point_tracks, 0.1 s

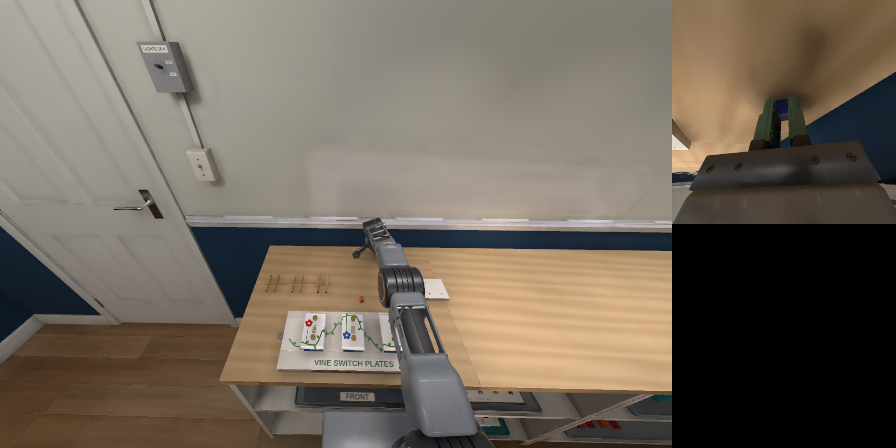R 193 138 994, 26 64 72, -58 -49 65, 13. Base. Camera 730, 0 -80 -60
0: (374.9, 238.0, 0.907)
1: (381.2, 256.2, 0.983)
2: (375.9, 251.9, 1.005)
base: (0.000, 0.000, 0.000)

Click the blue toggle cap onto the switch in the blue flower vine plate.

0: (374.8, 235.2, 0.891)
1: (380.1, 253.5, 0.970)
2: (377.0, 250.7, 0.984)
